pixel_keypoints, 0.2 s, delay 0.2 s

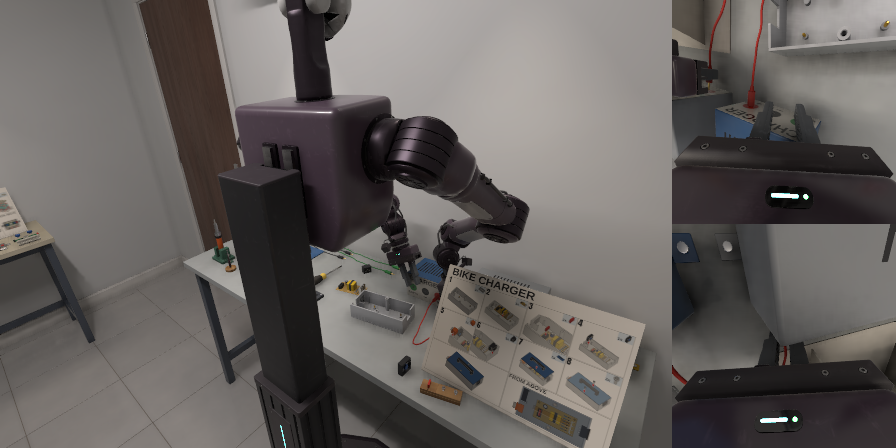R 407 284 1147, 38 91 20, 66 -11 -74, 12. L 264 199 1274, 32 95 -5, -65 26 72, 28. Base. Camera 1586, -9 -91 -41

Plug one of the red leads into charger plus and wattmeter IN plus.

R618584502628633498633633505 L564535500 B500500500
